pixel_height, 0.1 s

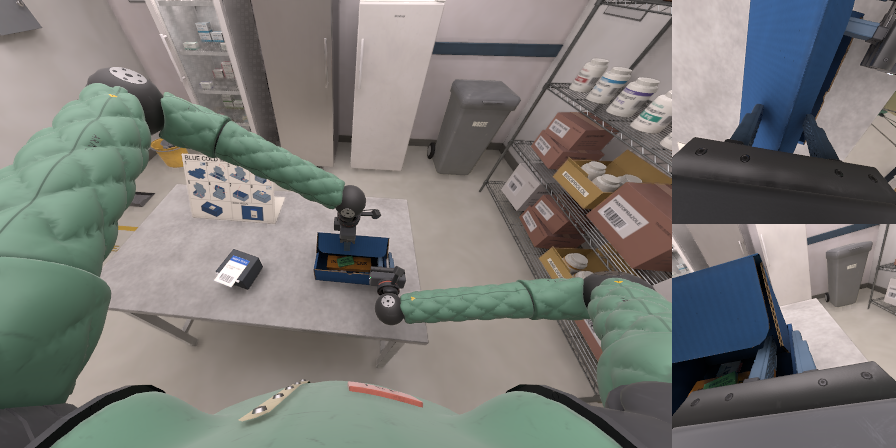R 178 693 447, 10 16 98, 100 0 -10, 24. L 39 629 473, 1 99 12, -8 12 -99, 56. Base. Head 0 49. Camera 818, 0 76 66, 100 0 0

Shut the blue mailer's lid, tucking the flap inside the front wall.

R384255125500500500500 L346239187500500500490 B500500500 E501500
